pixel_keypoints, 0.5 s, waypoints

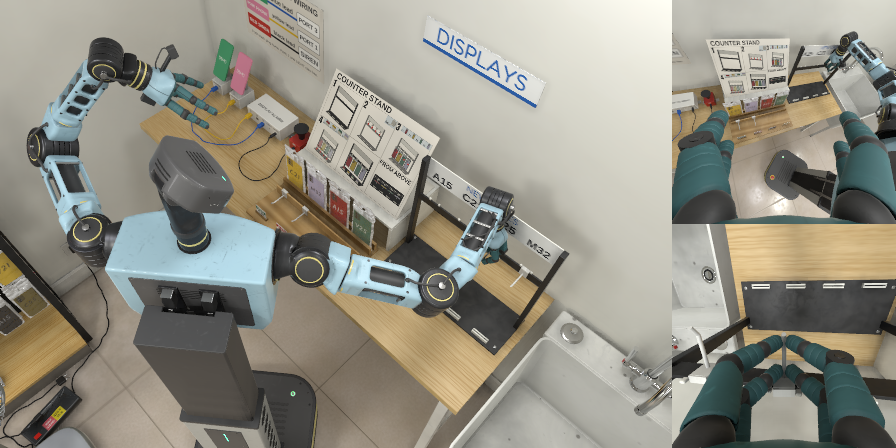R 413 84 1529, 10 62 78, -70 -51 50, 1, tips 19 -8 130, 19 9 131, -19 8 131, -19 -8 131. L -309 -275 1272, 72 26 64, 39 61 -69, 112, tips 19 66 131, 19 -66 131, -19 -66 131, -19 66 131. Base. Camera 1587, 1 -56 -83

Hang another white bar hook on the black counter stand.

R655508500649547504646543501t500504498i500494497m500495498r500507497 L316286500372340500359300500 B500500500
